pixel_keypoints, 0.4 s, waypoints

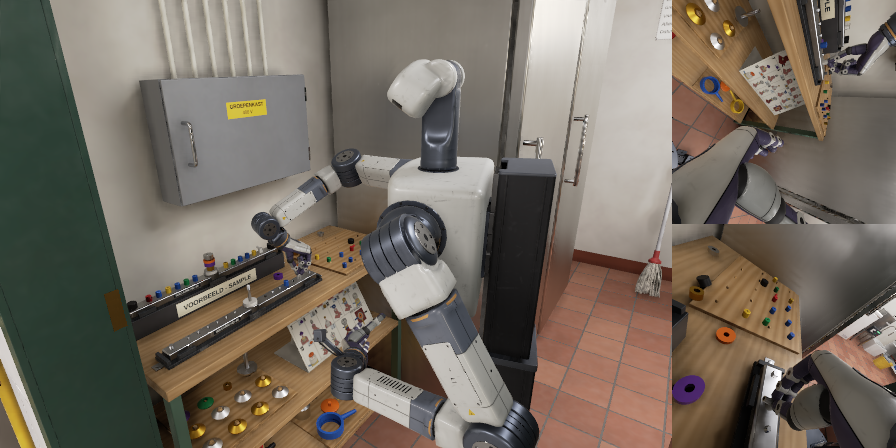R -123 156 1347, 6 93 36, 82 -26 51, 0, tips 15 41 124, 23 51 125, 6 50 125, -10 41 61, -21 40 55. L 90 260 1058, 62 -52 59, 41 -43 -80, 96, tips 15 12 123, 21 -106 124, 4 -106 125, -13 -107 122, -28 -104 102. Base. Camera 662, -4 -94 -34

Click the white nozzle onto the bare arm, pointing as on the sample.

R460525506461575505466572505t501508498i499498499m500498499r500500499l500500500 L505693502543637502523652501 B500500500
